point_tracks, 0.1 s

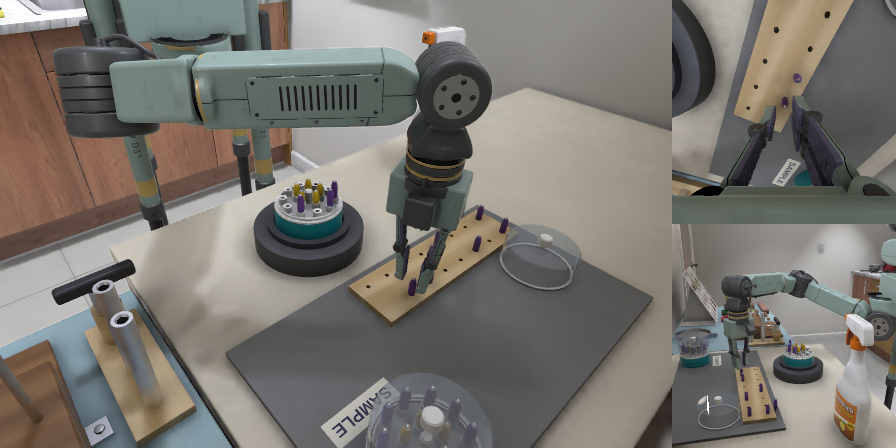R 103 60 572, -3 80 60, 91 28 -32, 20. Base. Camera 456, 2 -80 -60
0: (427.7, 191.6, 0.500)
1: (398.6, 263.5, 0.578)
2: (428.1, 273.0, 0.565)
base: (0.000, 0.000, 0.000)

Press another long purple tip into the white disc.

0: (427.1, 192.3, 0.500)
1: (398.9, 264.4, 0.579)
2: (428.5, 273.7, 0.565)
